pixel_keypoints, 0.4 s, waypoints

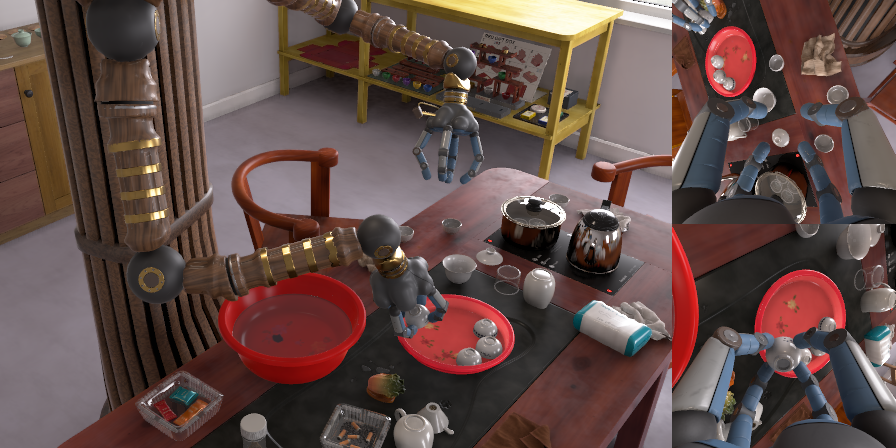R 170 190 1606, 32 59 74, 88 9 -46, 47, tips 0 -33 179, 32 0 179, 0 34 179, -34 0 179. L 278 -123 1914, -12 99 5, -95 -13 29, 72, tips 0 46 179, 46 0 179, 0 -46 179, -45 0 179. Base. Camera 1108, 2 -85 -52

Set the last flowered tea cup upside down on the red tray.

R596578540584637523605647528t500506497i493500497m500492497r509500496 L629324545608387561643390570t500499500i500500500m500500500r500500500 B500500500
